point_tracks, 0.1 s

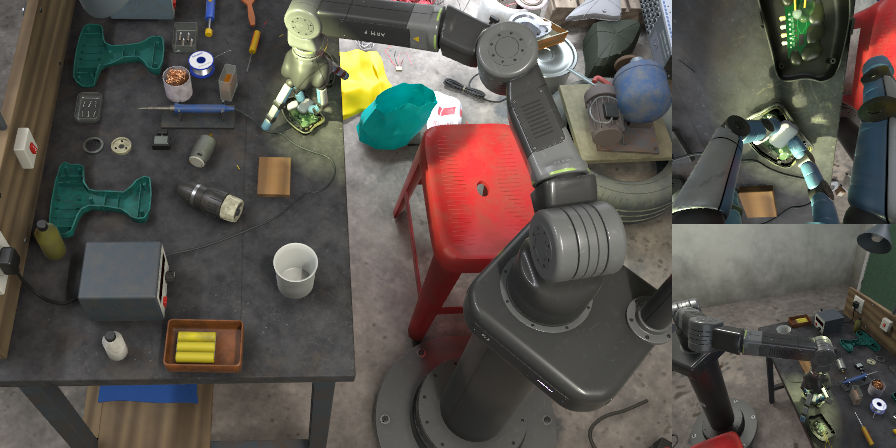R -61 -253 1630, -5 51 86, 66 66 -36, 19, tips 0 -17 146, 106 0 136, 0 18 146, -107 0 136. Camera 1293, 5 -52 -85
0: (306.4, 61.3, 1.527)
1: (299.5, 95.6, 1.637)
2: (311.6, 106.8, 1.623)
3: (0.000, -0.017, 0.146)
4: (0.106, 0.000, 0.136)
5: (0.000, 0.018, 0.146)
6: (-0.107, 0.000, 0.136)

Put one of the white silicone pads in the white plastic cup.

0: (306.9, 58.9, 1.521)
1: (302.3, 95.6, 1.628)
2: (309.9, 102.6, 1.620)
3: (0.000, -0.011, 0.143)
4: (0.099, 0.000, 0.140)
5: (0.000, 0.009, 0.142)
6: (-0.101, 0.000, 0.140)
